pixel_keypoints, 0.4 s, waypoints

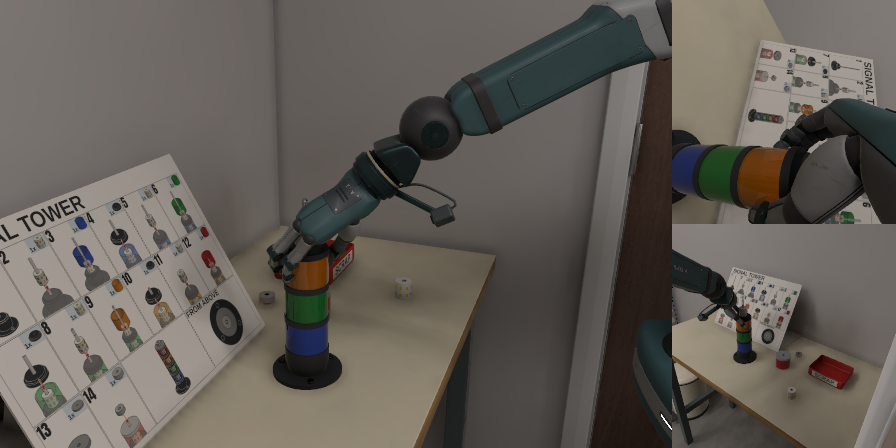R -37 52 871, -32 64 70, -81 20 -55, 52, tips 15 12 124, 24 80 126, 7 80 125. Camera 506, 0 -94 -34

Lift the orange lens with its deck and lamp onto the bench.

R500455495488540491452555500t501517498i499491499m500491498
